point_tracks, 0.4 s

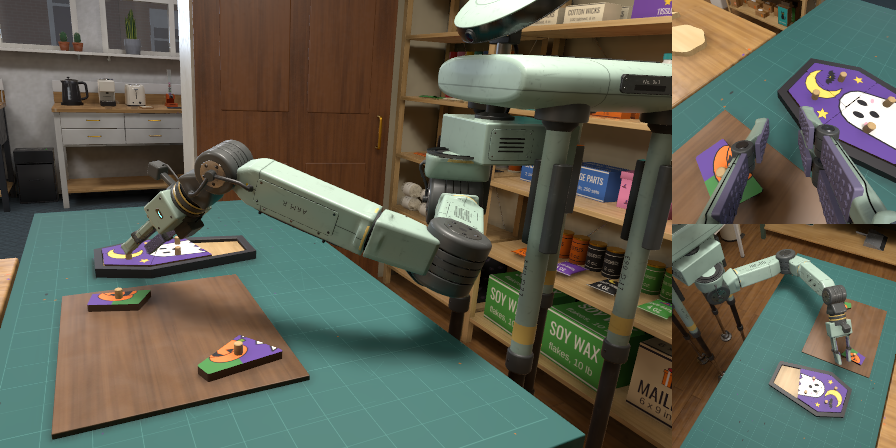R -343 32 892, -71 48 51, 45 -24 86, 31. Base. Camera 393, 5 -96 -29
0: (177.6, 207.0, 0.830)
1: (128.0, 245.0, 0.870)
2: (150.7, 237.2, 0.913)
base: (0.000, 0.000, 0.000)

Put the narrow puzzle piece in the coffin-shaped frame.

0: (178.0, 210.6, 0.812)
1: (119.2, 255.3, 0.823)
2: (136.0, 245.5, 0.871)
